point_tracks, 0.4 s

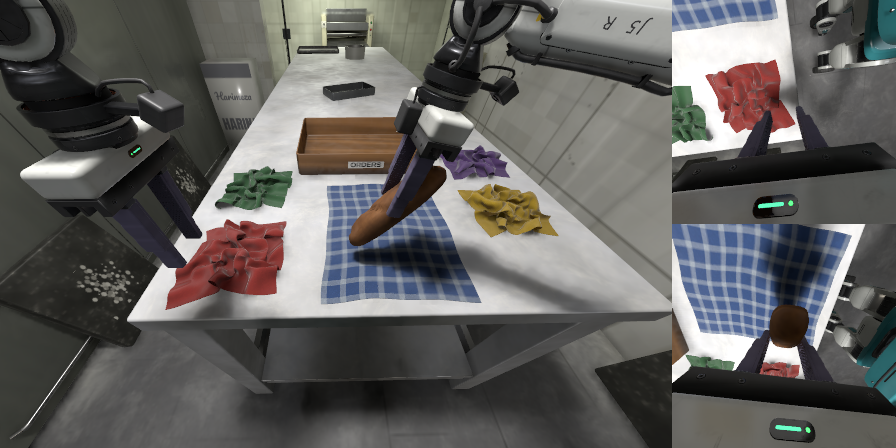R 103 -45 411, -21 69 69, 1 71 -71, 51. L -231 32 339, 0 71 71, 0 71 -71, 45. Base. Head 0 45. Camera 429, 0 -71 -71
0: (422.2, 135.1, 0.328)
1: (387.6, 186.8, 0.436)
2: (395.0, 211.3, 0.385)
10: (130.6, 176.2, 0.254)
11: (170.9, 261.9, 0.316)
12: (191.5, 228.6, 0.361)
base: (0.000, 0.000, 0.000)
head: (-0.001, 0.784)

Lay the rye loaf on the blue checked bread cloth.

0: (424.7, 149.3, 0.375)
1: (384.5, 191.5, 0.476)
2: (390.2, 211.9, 0.430)
10: (130.8, 176.6, 0.254)
11: (171.1, 262.1, 0.316)
12: (191.6, 228.8, 0.361)
head: (-0.003, 0.783)
